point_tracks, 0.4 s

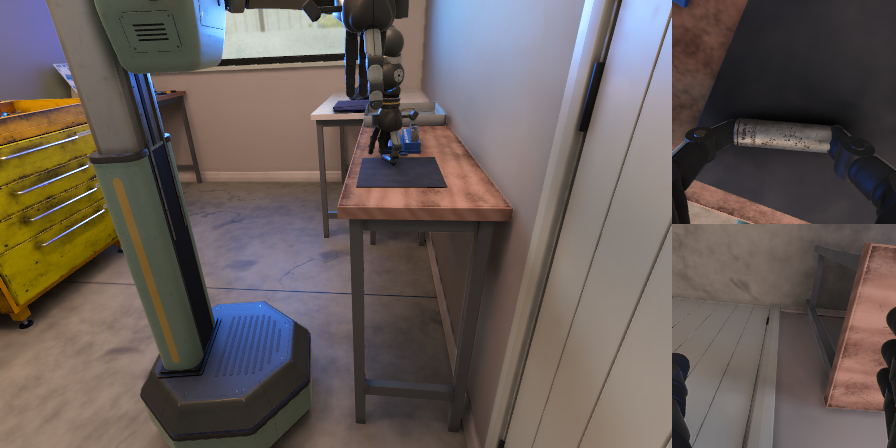R 52 -212 569, 4 90 44, -5 -44 90, 126, tips 0 -75 145, 23 74 147, 0 74 147, -23 74 147. L 161 -206 1094, 4 89 45, 30 42 -86, 52, tips 0 34 144, 23 -89 140, 0 -35 146, -23 -85 141. Base. Camera 1128, -5 -90 -44
0: (367.6, 2.9, 0.516)
1: (374.8, 96.3, 0.504)
2: (362.2, 86.3, 0.635)
3: (0.000, -0.075, 0.145)
4: (0.023, 0.074, 0.147)
5: (0.000, 0.074, 0.147)
6: (-0.023, 0.074, 0.147)
10: (388.4, 115.7, 1.040)
11: (392.5, 159.0, 1.063)
12: (382.5, 153.0, 1.125)
13: (0.000, 0.034, 0.144)
14: (0.023, -0.089, 0.140)
15: (0.000, -0.035, 0.146)
16: (-0.023, -0.085, 0.141)
base: (0.000, 0.000, 0.000)

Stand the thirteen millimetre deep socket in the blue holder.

10: (387.1, 107.2, 1.033)
11: (391.6, 150.1, 1.064)
12: (380.6, 146.2, 1.109)
13: (0.000, 0.016, 0.140)
14: (0.023, -0.084, 0.143)
15: (0.000, -0.007, 0.138)
16: (-0.023, -0.077, 0.145)
